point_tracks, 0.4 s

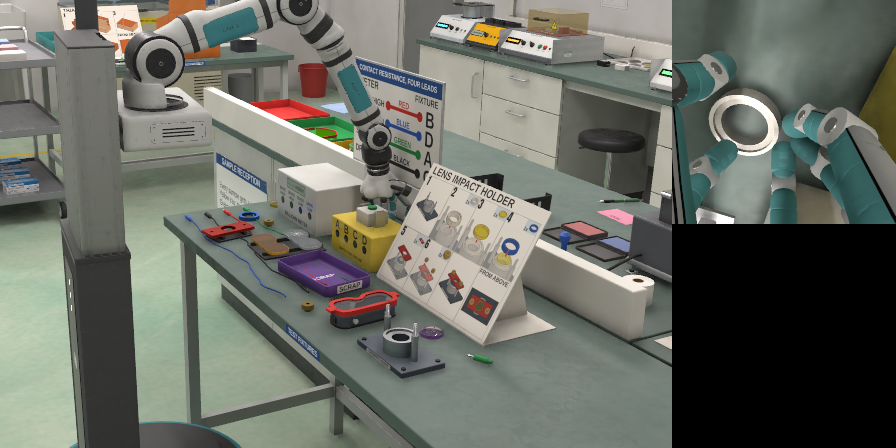R 127 1 2580, 11 91 40, -98 2 22, 42, tips 0 -61 147, 12 -4 147, 8 11 147, -8 10 147, -43 -14 149. Base. Camera 861, 2 -95 -32
0: (378.6, 181.4, 2.532)
1: (394.3, 223.0, 2.574)
2: (371.4, 223.5, 2.587)
3: (0.000, -0.061, 0.147)
4: (0.012, -0.004, 0.147)
5: (0.008, 0.011, 0.147)
6: (-0.008, 0.010, 0.147)
7: (-0.043, -0.014, 0.149)
base: (0.000, 0.000, 0.000)

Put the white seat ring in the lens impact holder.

0: (378.5, 181.6, 2.533)
1: (394.1, 223.0, 2.576)
2: (370.9, 223.8, 2.588)
3: (0.000, -0.063, 0.147)
6: (-0.007, 0.010, 0.147)
7: (-0.051, -0.017, 0.149)
